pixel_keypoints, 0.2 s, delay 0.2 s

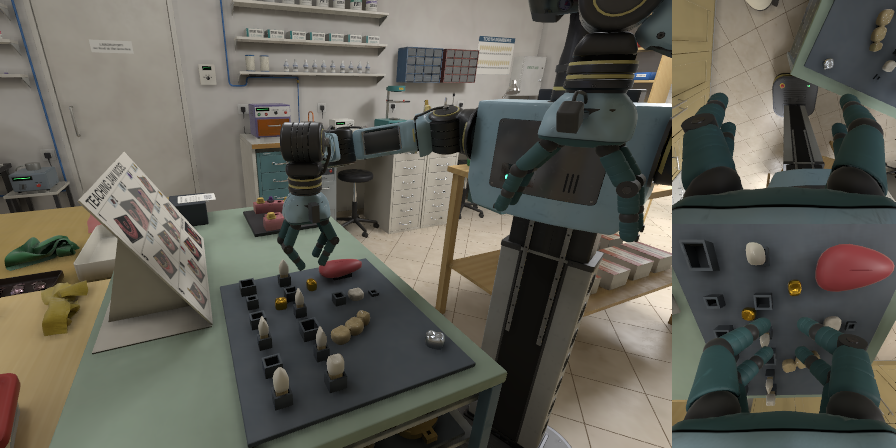R -53 64 671, 1 92 38, 92 -16 36, 26, tips 18 -21 131, 19 21 131, -19 21 131, -19 -21 131. L 275 -16 416, 0 93 37, -69 -27 67, 112, tips 19 66 131, 19 -66 131, -19 -66 131, -19 66 131. Base. Camera 418, 0 -93 -37

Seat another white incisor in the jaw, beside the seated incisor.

R461493413450590415478581420i500501500m500500500r500500500 L752322499 B500500500
